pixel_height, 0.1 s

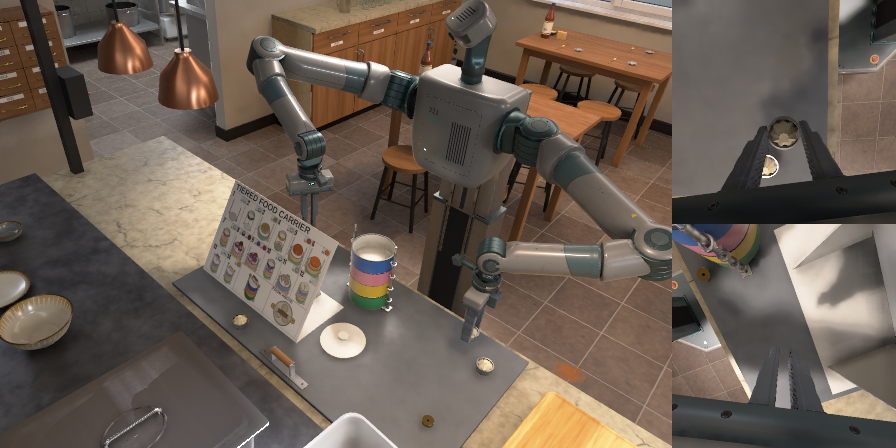R -42 923 1271, 0 100 0, -96 0 -29, 14. L 402 1028 952, 0 100 0, 62 0 79, 44. Base. Camera 1102, 3 59 81, 100 -4 0

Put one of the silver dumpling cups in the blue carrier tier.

R308222180500500500500 L460307132500492500498 B500500500
